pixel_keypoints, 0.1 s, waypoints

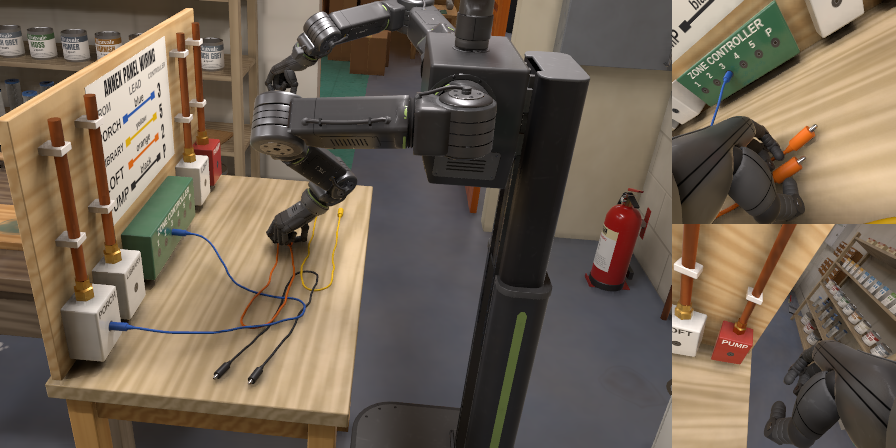R -137 -311 1605, -11 92 38, -81 -31 50, 12, tips 14 22 90, 14 57 92, 5 36 62, -8 33 56, -18 33 50. L -109 45 1457, -7 81 58, 97 -7 23, 13, tips 14 -21 90, 14 -57 91, 5 -37 63, -9 -33 55, -18 -32 50. Base. Camera 735, 4 -88 -47

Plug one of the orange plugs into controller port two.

R448239501450314499438310502t500500500i500501500m500500500r500500500l500500500 L453462500456527499446529501t500495500i500507500m500500499r500500500l500500500 B500500500
